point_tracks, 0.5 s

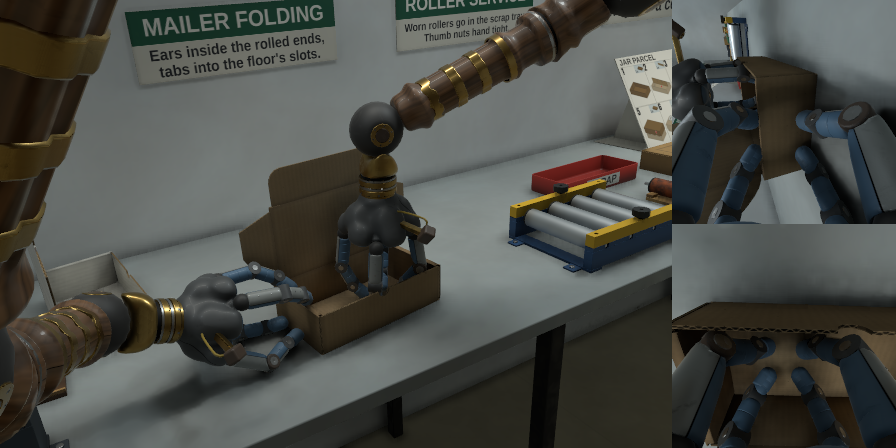R 77 114 932, 6 91 41, -99 -1 15, 34, tips 0 -27 179, 27 5 179, 0 26 179, -26 0 179. L -74 141 838, 79 6 61, 26 87 -42, 53, tips 0 32 178, 41 -9 181, 10 -40 180, -33 0 179. Base. Camera 1283, -8 -92 -38
0: (377.9, 226.0, 0.883)
1: (395.2, 289.7, 0.928)
2: (364.0, 288.9, 0.936)
3: (0.000, -0.027, 0.179)
4: (0.027, 0.005, 0.179)
5: (0.000, 0.026, 0.179)
6: (-0.026, 0.000, 0.179)
10: (215.7, 317.4, 0.764)
11: (292.5, 336.5, 0.823)
12: (282.2, 292.3, 0.853)
13: (0.000, 0.032, 0.178)
14: (0.041, -0.009, 0.181)
15: (0.010, -0.040, 0.180)
16: (-0.033, 0.000, 0.179)
base: (0.000, 0.000, 0.000)

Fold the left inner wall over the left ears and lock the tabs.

0: (379.6, 233.4, 0.887)
1: (396.8, 296.3, 0.933)
2: (364.1, 295.1, 0.941)
3: (0.000, -0.030, 0.181)
4: (0.038, -0.007, 0.183)
6: (-0.027, 0.000, 0.179)
10: (219.2, 312.9, 0.765)
11: (293.7, 328.8, 0.827)
12: (286.5, 295.8, 0.851)
13: (0.000, 0.034, 0.179)
14: (0.025, 0.007, 0.176)
15: (-0.008, -0.027, 0.177)
16: (-0.035, 0.000, 0.179)
base: (0.000, 0.000, -0.001)
